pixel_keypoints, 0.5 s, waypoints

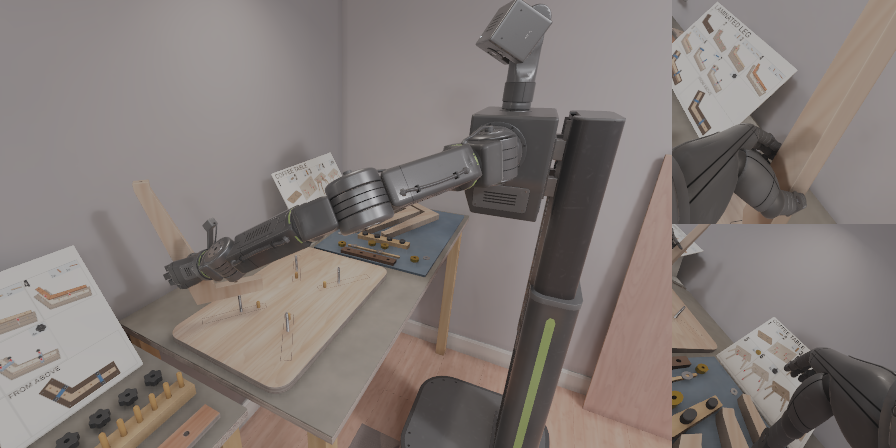R 228 -123 1343, -50 75 43, -84 -53 -4, 81, tips 13 -10 103, 18 89 104, 3 90 105, -11 90 102, -24 88 86. L -352 90 846, -29 -3 96, 88 -39 26, 43, tips 13 -12 104, 16 -67 105, 3 -67 105, -11 -67 103, -23 -62 92. Base. Camera 605, -1 -92 -39

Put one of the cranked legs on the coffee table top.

R578410500571460500548439500i500500500m500500500r500500500 L346572505362553502342566507t502469491i501516498m501511497r501505499 B500500500
